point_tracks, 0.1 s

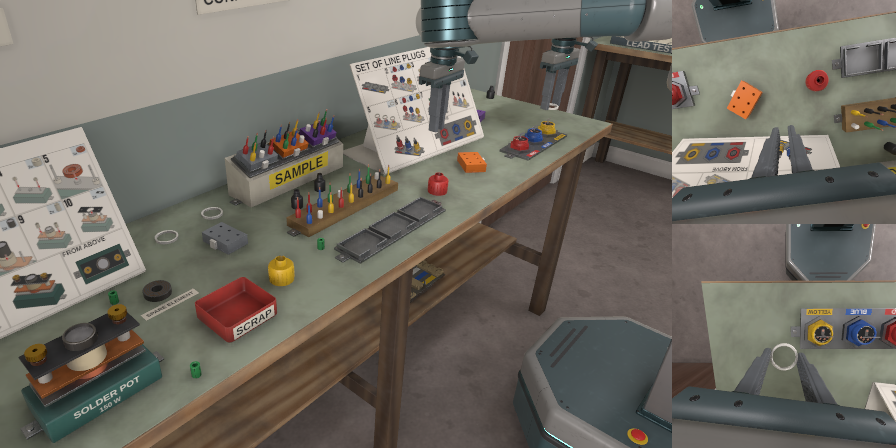R 680 -381 1749, 0 85 52, -80 32 -52, 49. L 263 -257 1443, -1 86 52, -70 37 -62, 16. Base. Camera 651, 0 -86 -52
0: (557.7, 64.7, 1.686)
1: (556.1, 100.5, 1.767)
2: (543.2, 104.9, 1.731)
10: (440.4, 79.1, 1.381)
11: (431.6, 126.3, 1.432)
12: (439.5, 122.8, 1.454)
base: (0.000, 0.000, 0.000)

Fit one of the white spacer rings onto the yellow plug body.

0: (558.4, 66.5, 1.632)
1: (555.6, 103.3, 1.713)
2: (544.8, 108.2, 1.674)
10: (440.3, 79.2, 1.381)
11: (431.5, 126.5, 1.432)
12: (439.5, 122.9, 1.454)
